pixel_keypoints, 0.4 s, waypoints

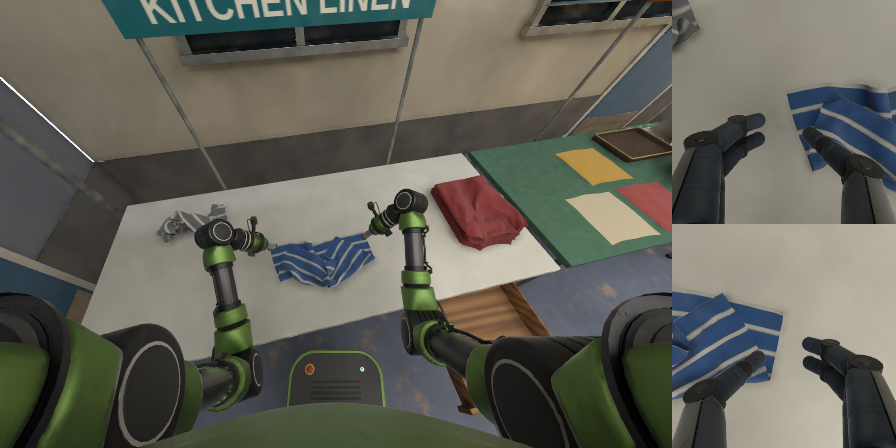R 144 27 858, -7 23 97, 84 -52 18, 40, tips 0 -29 145, 12 28 147, -12 28 147. L -272 87 815, -10 24 97, 99 6 8, 40, tips 0 29 146, 12 -28 146, -12 -28 146. Base. Head 0 55. Camera 1620, 0 -57 -82

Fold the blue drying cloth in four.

R545498500531514501542504499t500500500i500500500m500500500 L425525502443534502423531503t500500500i500500500m500500500 B507504521 E500499
